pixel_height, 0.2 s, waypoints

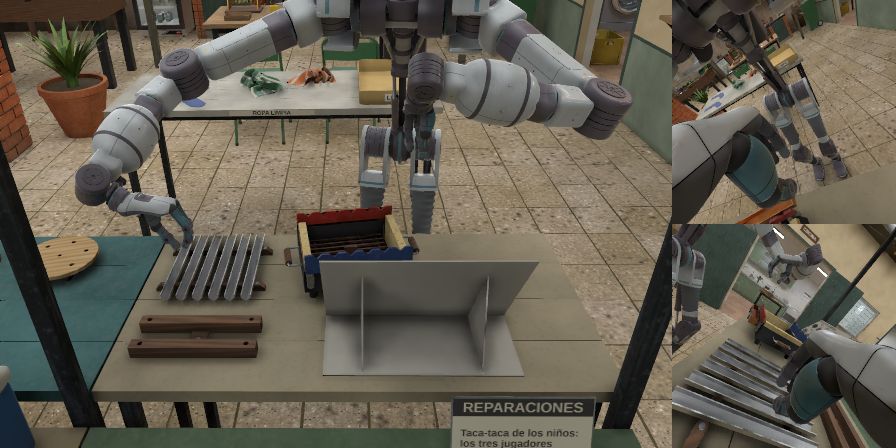R -420 791 1236, 38 92 -8, 91 -39 -13, 15, tips 22 40 154, 30 76 155, 6 75 155. L 205 605 1373, 2 100 -1, 12 -1 -99, 35, tips 21 -30 153, 30 -86 155, 5 -86 155. Base. Camera 892, -1 52 86, 100 2 0

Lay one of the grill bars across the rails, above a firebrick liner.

R170246077503490499501 L418147287500500500499t500501500i500500500m500500500 B500500500
